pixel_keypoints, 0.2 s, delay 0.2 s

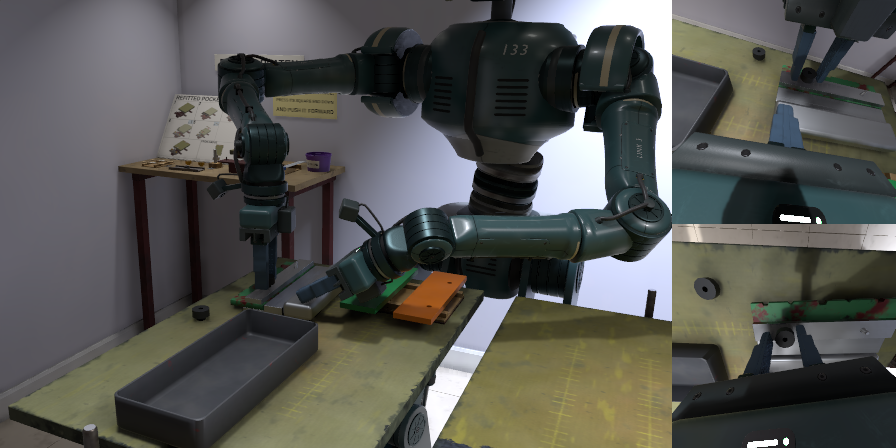R -110 83 1011, -1 97 26, 18 -25 95, 34. L -43 103 956, -80 42 42, 36 -23 91, 0. Base. Camera 1271, 1 -96 -26

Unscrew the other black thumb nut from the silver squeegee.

R427468499412583514444576485 L537575506476622507471629507 B500500500
